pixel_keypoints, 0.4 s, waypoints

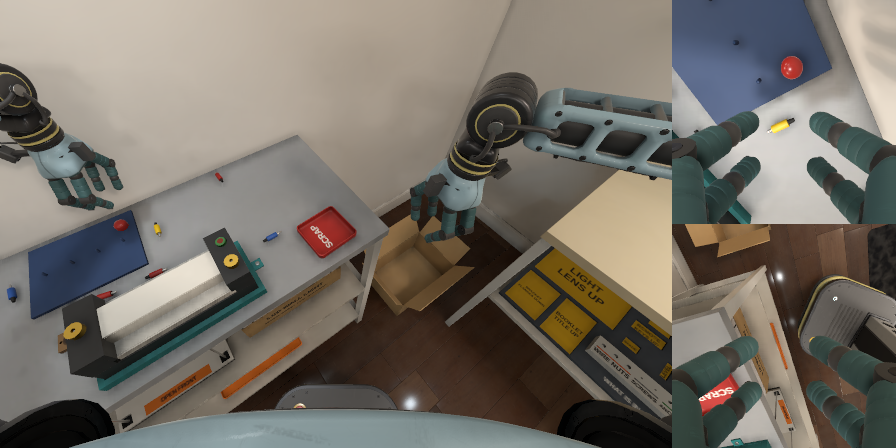R 173 -2 502, -10 60 80, 34 77 -54, 34, tips 19 -25 131, 19 25 131, -19 25 131, -19 -25 130. L -477 -61 565, 1 58 82, -8 -81 57, 33, tips 19 25 131, 19 -25 132, -19 -25 131, -19 25 131. Base. Head 0 55. Camera 1363, 0 -57 -82

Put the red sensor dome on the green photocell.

R624424501587483498601513503t500500500i500500500m500500500r500500500 L255444681294482648287509657t500500500i500500500m500500500r500500500 B500500500
